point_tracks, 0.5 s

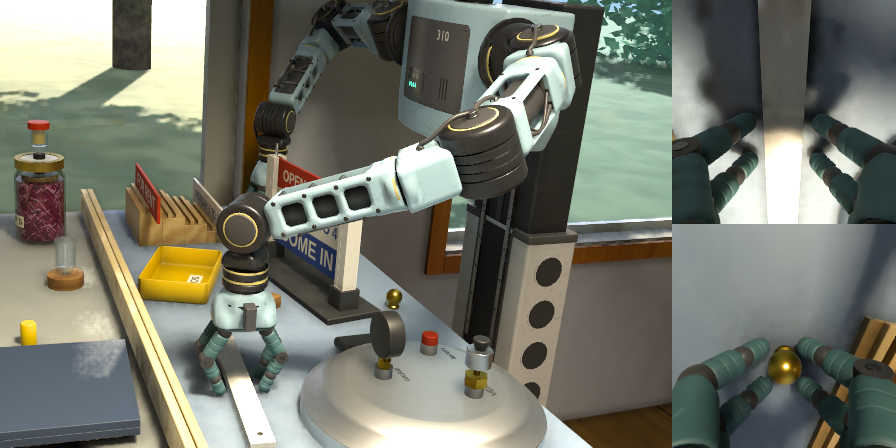R -144 -6 1750, -9 95 30, -81 11 -58, 21, tips 18 -19 131, 19 18 131, -19 18 130, -19 -18 131. L -130 207 1108, -8 95 30, 95 -1 30, 43, tips 18 30 131, 19 -30 131, -19 -30 131, -19 30 131. Base. Camera 556, 8 -95 -30
0: (271.2, 165.6, 1.714)
1: (275.4, 219.2, 1.762)
2: (259.2, 221.2, 1.739)
3: (0.018, -0.019, 0.131)
4: (0.019, 0.018, 0.131)
5: (-0.019, 0.018, 0.130)
6: (-0.019, -0.018, 0.131)
10: (243.3, 294.6, 1.072)
11: (261.8, 375.0, 1.118)
12: (215.5, 378.2, 1.098)
13: (0.018, 0.030, 0.131)
14: (0.019, -0.030, 0.131)
15: (-0.019, -0.030, 0.131)
16: (-0.019, 0.030, 0.131)
base: (0.000, 0.000, 0.000)

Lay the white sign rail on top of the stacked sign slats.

0: (271.1, 165.7, 1.714)
1: (272.5, 219.5, 1.758)
2: (262.1, 220.9, 1.743)
3: (0.018, -0.010, 0.131)
4: (0.019, 0.010, 0.131)
5: (-0.019, 0.012, 0.131)
6: (-0.019, -0.011, 0.131)
10: (243.3, 295.2, 1.072)
11: (256.7, 375.9, 1.115)
12: (220.9, 378.4, 1.101)
13: (0.018, 0.021, 0.131)
14: (0.019, -0.022, 0.131)
15: (-0.019, -0.022, 0.131)
16: (-0.019, 0.022, 0.131)
